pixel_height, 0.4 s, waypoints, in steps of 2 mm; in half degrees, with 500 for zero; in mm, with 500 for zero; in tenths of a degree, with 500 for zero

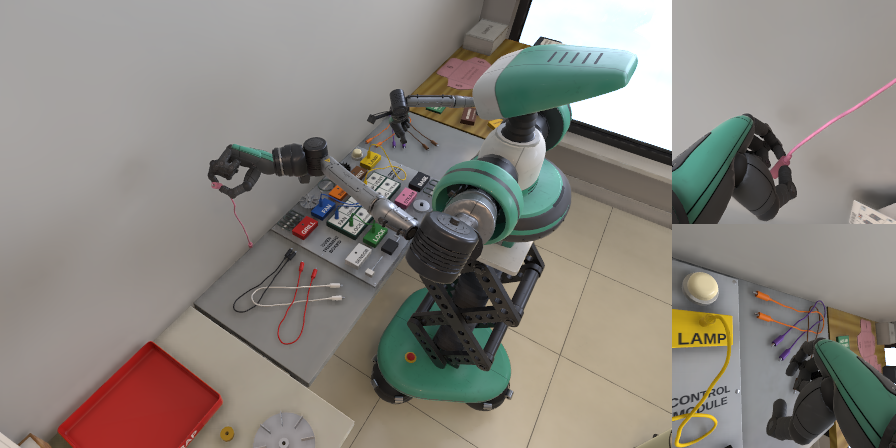R 252 1012 1325, 38 91 -17, -17 25 95, 19, tips 17 23 107, 17 71 108, 7 44 74, -10 40 66, -22 39 59. L -249 621 651, -70 33 -63, 71 32 -63, 2, tips 17 -35 106, 18 -57 107, 6 -45 63, -10 -43 56, -22 -42 51. Base. Camera 1942, 0 75 67, 100 0 0

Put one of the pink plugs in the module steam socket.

R424133452517544488499t500500501i500500500m500500499r500500500l500500500 L174141717458526514498t501490494i502509495m500500500r500500500l501501501 B500500500
